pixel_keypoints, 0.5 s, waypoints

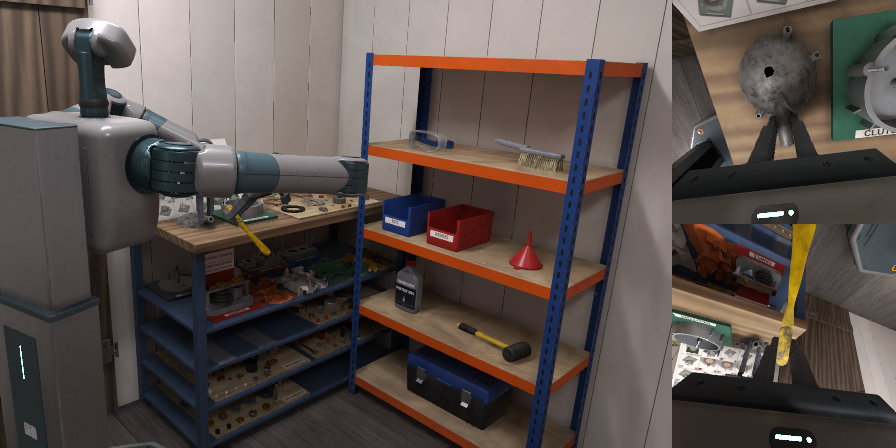R -332 -33 1862, -63 55 54, -51 22 -83, 21. L -476 -15 2073, -4 96 28, 72 -16 68, 26. Base. Camera 1470, 4 -96 -28

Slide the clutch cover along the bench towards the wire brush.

R419452500400483495396485505 L360450471366499466356499476 B500500500
